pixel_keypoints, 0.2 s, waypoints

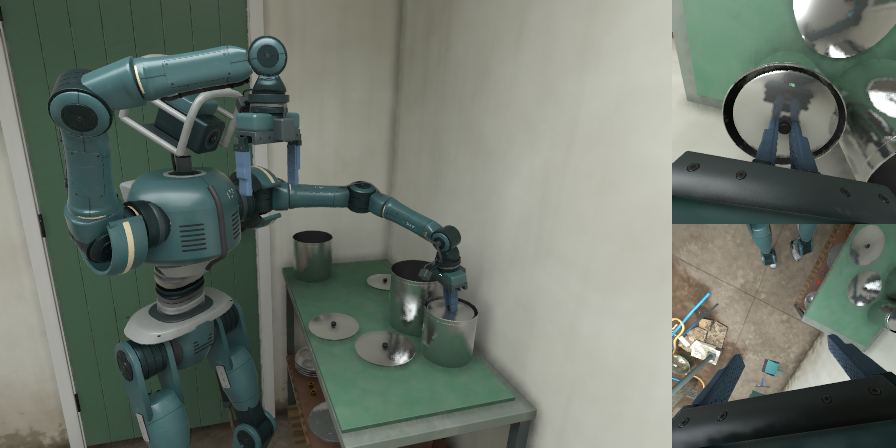R -116 -73 737, -2 95 30, 57 -23 79, 110. L 330 234 1184, 16 93 33, -27 -28 92, 15. Base. Camera 1536, 2 -95 -30

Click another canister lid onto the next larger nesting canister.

R432334500 L610566501609616507618628495
